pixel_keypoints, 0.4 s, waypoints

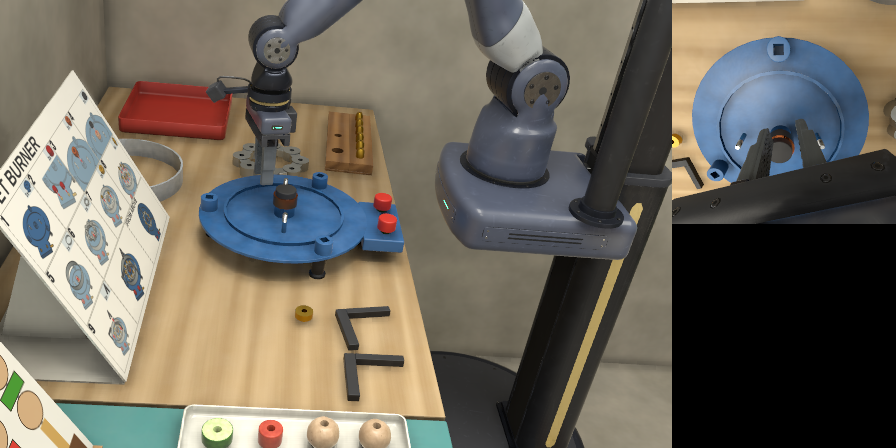R -122 -88 1247, -12 85 51, -33 -52 79, 30. Base. Camera 701, 11 -85 -51

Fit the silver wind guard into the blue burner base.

R345302534352407536338391529 B500500500
